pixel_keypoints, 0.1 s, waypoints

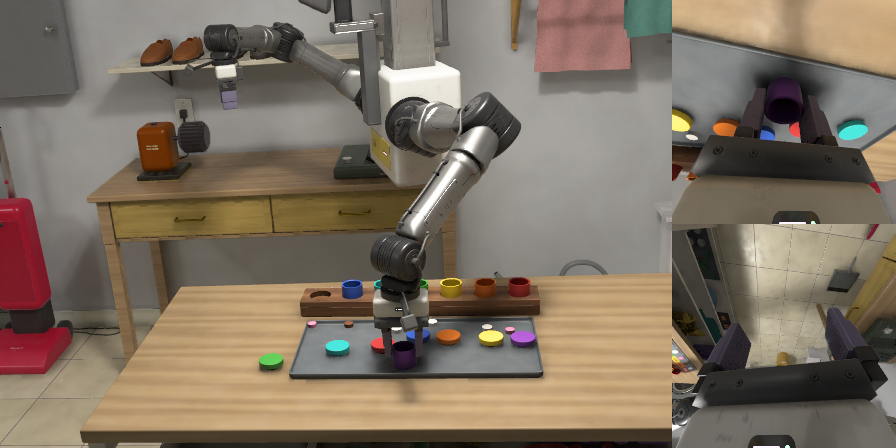R -296 -339 2363, 8 94 33, -18 -31 93, 94. L 122 221 1538, 8 94 33, -99 4 14, 43. Base. Camera 763, -8 -94 -33

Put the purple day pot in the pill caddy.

R388251500 L562591500551683500582682501 B500500500
